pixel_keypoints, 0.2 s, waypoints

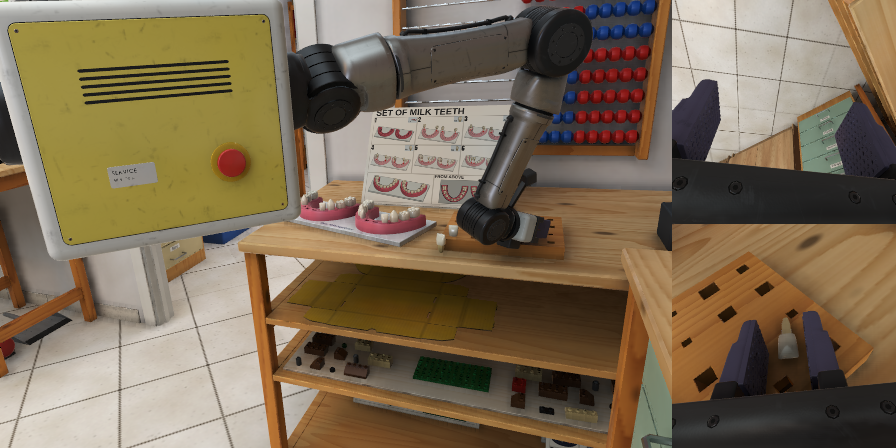R 419 5 1016, 81 7 58, 55 24 -80, 31. L -399 -261 1016, 6 94 32, 93 -17 32, 94. Base. Camera 1196, -6 -94 -32

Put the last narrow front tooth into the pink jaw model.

R661499502686501502707510502 L300224500 B500500500
